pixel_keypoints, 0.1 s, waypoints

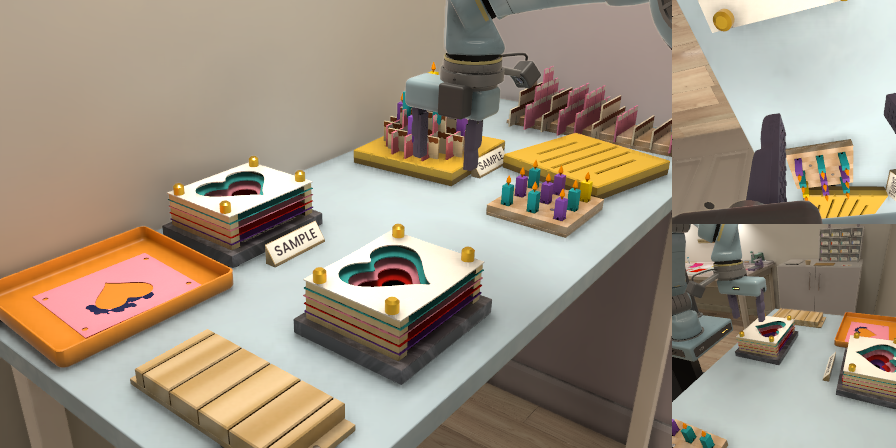R 153 -77 849, 2 90 43, -75 -27 60, 60. Base. Camera 1264, -2 -91 -42

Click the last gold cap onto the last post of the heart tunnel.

done
